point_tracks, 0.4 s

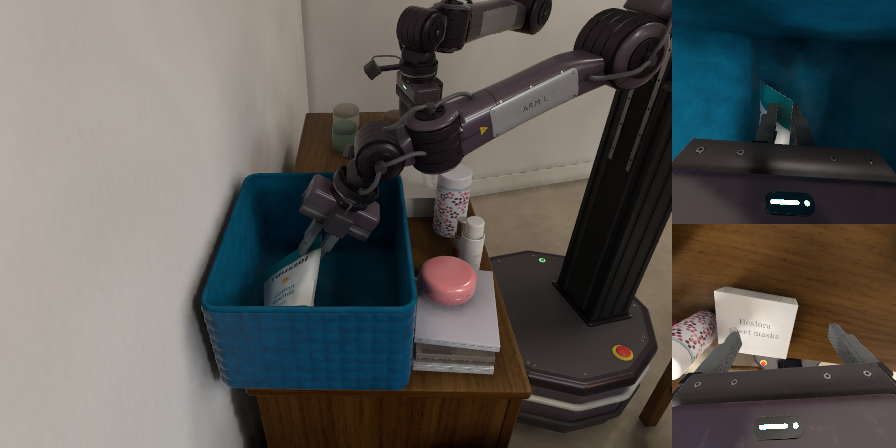R 155 -171 980, 4 81 59, -22 -57 79, 110. L -39 41 794, -47 68 57, 88 40 25, 16. Camera 561, -4 -81 -59
0: (416.8, 77.4, 0.909)
1: (425.1, 151.6, 0.929)
2: (402.6, 123.2, 1.031)
10: (347.2, 195.8, 0.726)
11: (321.1, 253.1, 0.798)
12: (300.9, 244.3, 0.789)

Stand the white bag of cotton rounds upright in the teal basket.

0: (417.4, 77.2, 0.909)
1: (425.6, 151.5, 0.928)
2: (403.0, 123.1, 1.031)
10: (347.3, 179.1, 0.711)
11: (318.5, 237.8, 0.782)
12: (306.9, 233.0, 0.778)
